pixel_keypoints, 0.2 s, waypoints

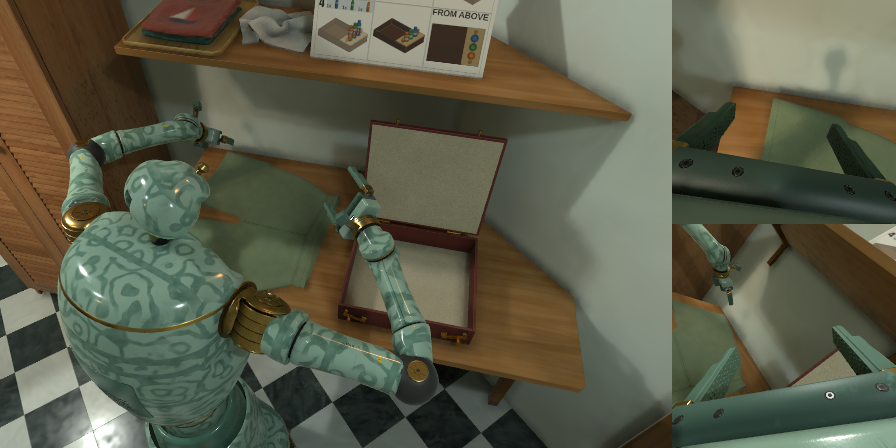R 12 -85 1174, -41 -70 58, 50 -70 -50, 110. L -421 -299 1651, 19 -3 98, 96 23 -18, 110. Base. Camera 1184, 1 -66 -75

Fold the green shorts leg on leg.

R519478530486440513527402532 L363363500396377500363366500 B500500500
